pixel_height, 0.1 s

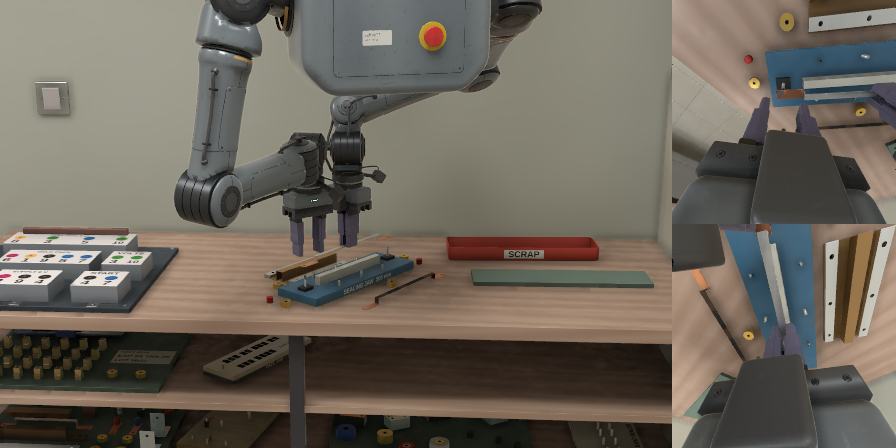R 23 614 2083, 0 100 -1, -75 1 66, 8. L -63 597 1974, -1 100 0, 83 0 56, 40. Base. Camera 713, 0 27 96, 100 1 0

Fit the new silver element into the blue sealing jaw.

R348242092500499500492 L307247116 B500500500
